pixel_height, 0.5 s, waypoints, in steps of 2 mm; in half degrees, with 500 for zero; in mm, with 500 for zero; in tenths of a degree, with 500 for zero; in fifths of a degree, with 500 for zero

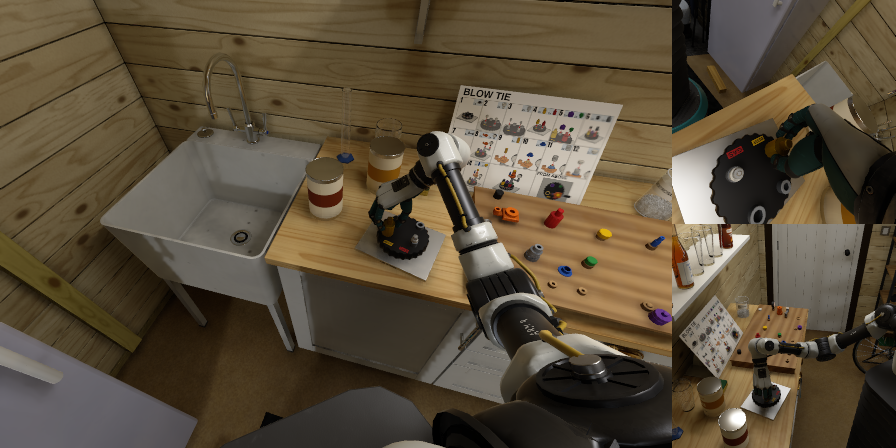R 134 563 503, 0 100 0, -100 0 -8, 25, tips 16 25 124, 24 65 126, 6 66 125, -10 40 66, -21 39 60. Base. Head -21 48. Camera 1548, 0 75 66, 100 0 0

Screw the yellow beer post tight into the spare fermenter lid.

R389223493500500500482t501517495i499491497m500491497r500500497l500499499 B500500500 E501500
